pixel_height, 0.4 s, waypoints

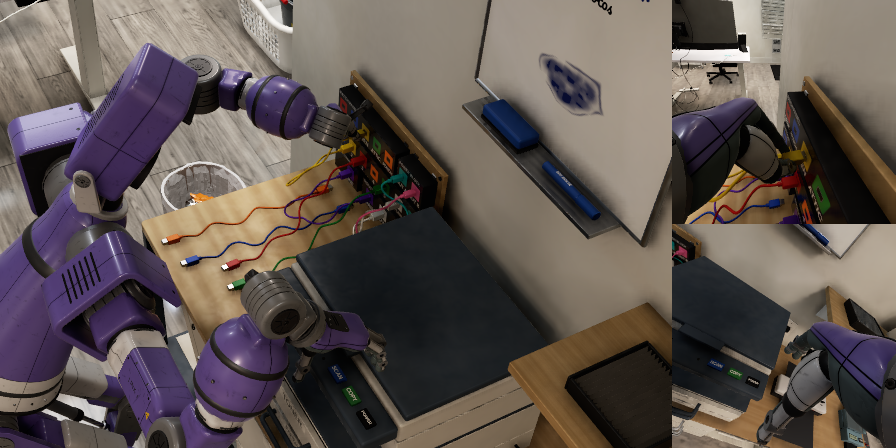R 53 1216 917, 0 100 0, 92 0 38, 96, tips 15 -12 123, 21 106 124, 4 106 125, -13 107 122. L 101 1426 1695, 52 80 32, 53 0 -85, 2, tips 16 -35 124, 16 -59 125, 7 -45 63, -10 -43 55. Base. Camera 1675, 3 71 70, 100 -4 0

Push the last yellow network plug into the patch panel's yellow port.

R336363458500500500500 L357132249500491500498t504464482i507533482m500501501r500500500 B500500500
